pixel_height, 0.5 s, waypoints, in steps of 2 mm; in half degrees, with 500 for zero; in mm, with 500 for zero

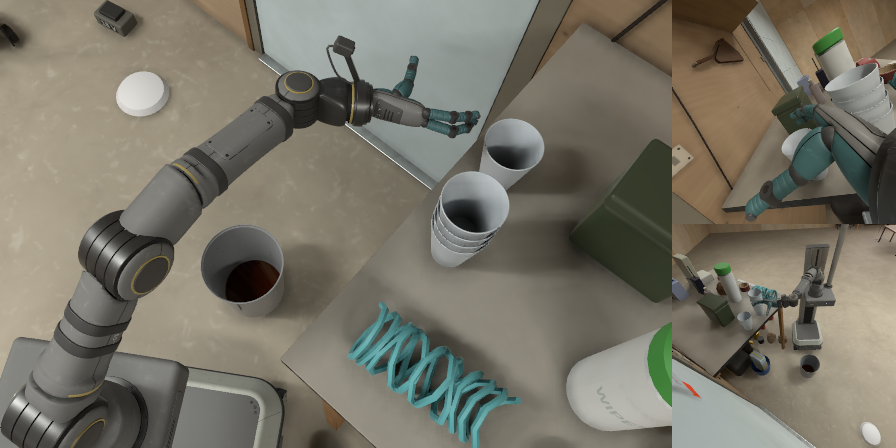R 161 714 499, 78 16 60, 61 -4 -79, 81, tips 13 -25 95, 18 103 96, 3 104 96. Camera 1879, 0 93 37, 100 0 0

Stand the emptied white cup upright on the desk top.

done
